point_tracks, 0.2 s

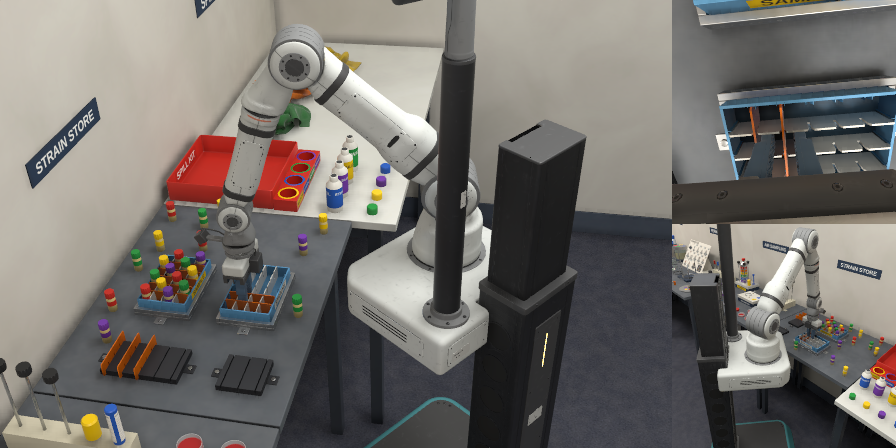R -203 157 1807, 3 82 58, 22 -57 79, 20. Base. Camera 1190, -4 -82 -57
0: (238.9, 250.5, 1.738)
1: (241.5, 299.1, 1.791)
2: (247.0, 287.7, 1.822)
base: (0.000, 0.000, 0.000)

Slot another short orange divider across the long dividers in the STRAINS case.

0: (238.5, 247.6, 1.733)
1: (241.1, 296.4, 1.786)
2: (246.6, 285.0, 1.818)
